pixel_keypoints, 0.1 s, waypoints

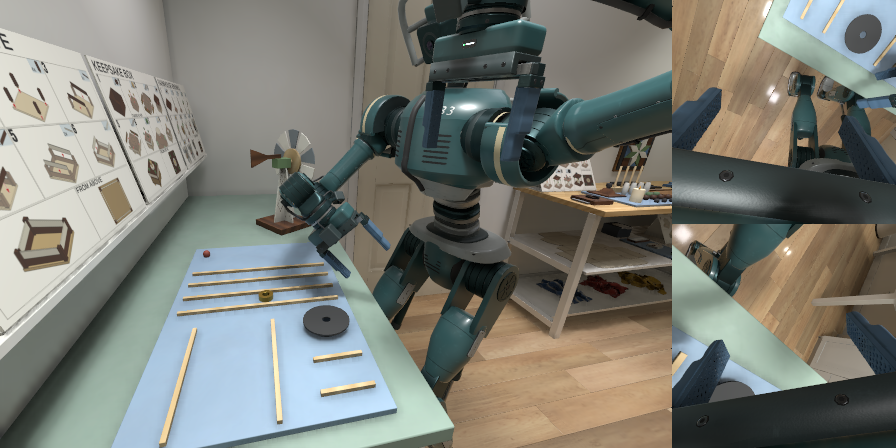R 63 76 679, 69 71 15, 68 -57 -46, 110. L 162 -100 384, -4 94 35, -48 -32 81, 110. Base. Camera 1209, 4 -94 -34

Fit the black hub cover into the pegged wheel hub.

R492501441492583465544560470 L646215501590373501677389500 B500500500
